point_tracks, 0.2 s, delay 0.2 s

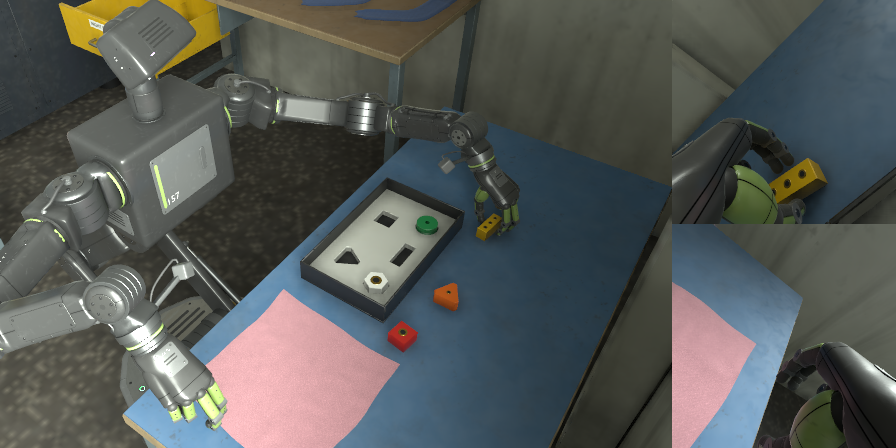R -211 274 934, 0 73 69, 79 43 -45, 57, tips 15 11 124, 24 82 125, 6 83 125, -10 40 66, -22 39 59. L 350 -2 1383, 1 72 70, -73 -47 50, 35, tips 15 -22 124, 23 -73 126, 6 -72 125, -10 -40 66, -22 -39 59. Base. Camera 983, 0 -72 -69
0: (183.2, 357.2, 0.851)
1: (179.8, 388.7, 0.951)
2: (214.3, 416.8, 0.917)
3: (0.015, 0.011, 0.124)
4: (0.024, 0.082, 0.125)
5: (0.006, 0.083, 0.125)
6: (-0.010, 0.040, 0.066)
7: (-0.022, 0.039, 0.059)
10: (499.4, 181.2, 1.300)
11: (479.6, 216.2, 1.397)
12: (500.5, 227.7, 1.370)
13: (0.015, -0.022, 0.124)
14: (0.023, -0.073, 0.126)
15: (0.006, -0.072, 0.125)
16: (-0.010, -0.040, 0.066)
17: (-0.022, -0.039, 0.059)
base: (0.000, 0.000, 0.000)

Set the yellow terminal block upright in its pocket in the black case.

0: (183.2, 357.4, 0.851)
1: (179.8, 388.8, 0.951)
2: (214.3, 416.9, 0.917)
3: (0.015, 0.010, 0.124)
4: (0.024, 0.083, 0.125)
6: (-0.010, 0.040, 0.065)
7: (-0.021, 0.039, 0.059)
10: (499.4, 181.3, 1.300)
11: (481.6, 217.4, 1.394)
12: (498.4, 226.6, 1.372)
13: (0.016, -0.032, 0.122)
14: (0.023, -0.066, 0.125)
15: (0.006, -0.067, 0.124)
16: (-0.010, -0.040, 0.065)
17: (-0.021, -0.039, 0.059)
